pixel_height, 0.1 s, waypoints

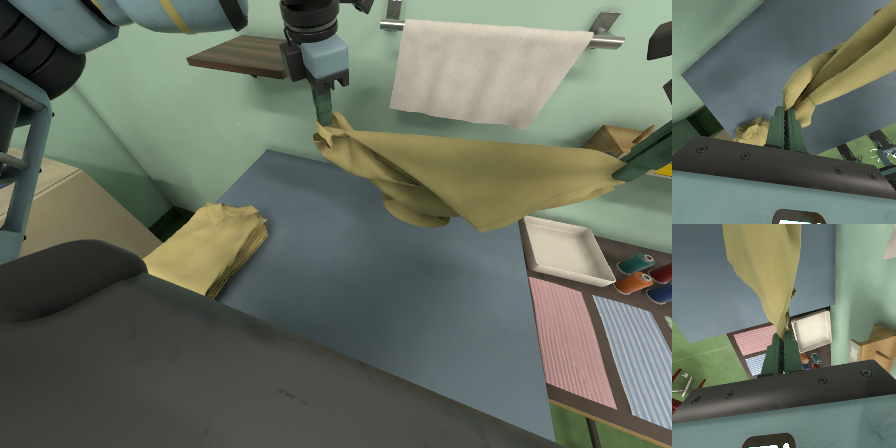R 390 188 244, 7 98 19, 32 -20 93, 4. L -21 190 391, 7 98 18, 42 13 -90, 3. Base. Head 20 52. Camera 519, 0 78 62, 100 0 0

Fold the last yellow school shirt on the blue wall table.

R628167331500500500496 L323115330499500500502 B500500500 E500499
